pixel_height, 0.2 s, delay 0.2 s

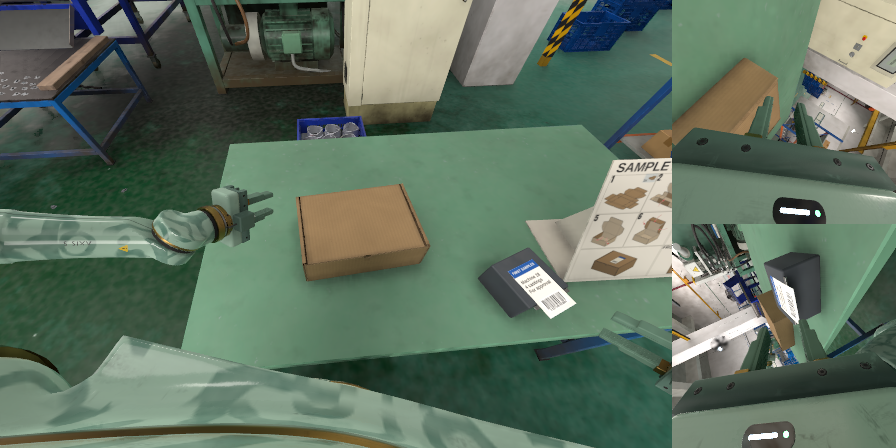R 506 486 116, -57 36 74, 13 93 -35, 40. L -159 451 380, 51 45 73, 9 -87 48, 30. Base. Head 11 54. Camera 609, 0 81 58, 100 0 0

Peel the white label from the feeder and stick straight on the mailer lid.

R597329089499500499500 L266203158
